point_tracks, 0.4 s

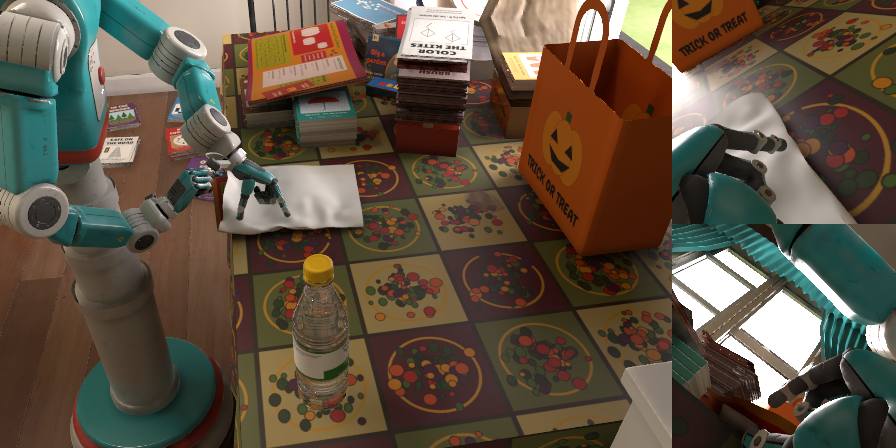R -219 -80 1115, 79 -15 59, 24 -82 -52, 10, tips 10 16 83, 10 42 83, 4 29 49, -7 26 43, -14 26 38. L -116 -17 1001, 8 98 18, -99 9 -9, 44, tips 9 8 81, 14 -68 83, 4 -23 48, -6 -23 42, -13 -23 39. Camera 1432, -1 -78 -63
0: (149.3, 186.3, 1.044)
1: (212.6, 185.8, 1.123)
2: (214.9, 171.9, 1.108)
3: (0.010, 0.016, 0.083)
4: (0.010, 0.042, 0.083)
5: (0.004, 0.029, 0.049)
6: (-0.007, 0.026, 0.043)
7: (-0.014, 0.026, 0.038)
10: (256.0, 138.5, 0.979)
11: (243.6, 214.6, 0.998)
12: (283.0, 211.0, 1.004)
13: (0.009, 0.008, 0.081)
14: (0.014, -0.068, 0.083)
15: (0.004, -0.023, 0.048)
16: (-0.006, -0.023, 0.042)
17: (-0.013, -0.023, 0.039)

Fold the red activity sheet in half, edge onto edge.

0: (153.1, 184.4, 1.044)
1: (216.5, 181.7, 1.120)
2: (218.1, 172.2, 1.109)
3: (0.009, 0.023, 0.081)
4: (0.010, 0.043, 0.083)
7: (-0.014, 0.026, 0.039)
10: (255.2, 138.2, 0.979)
11: (242.8, 214.3, 0.998)
12: (282.4, 210.7, 1.004)
13: (0.008, 0.008, 0.082)
14: (0.014, -0.069, 0.083)
16: (-0.007, -0.022, 0.042)
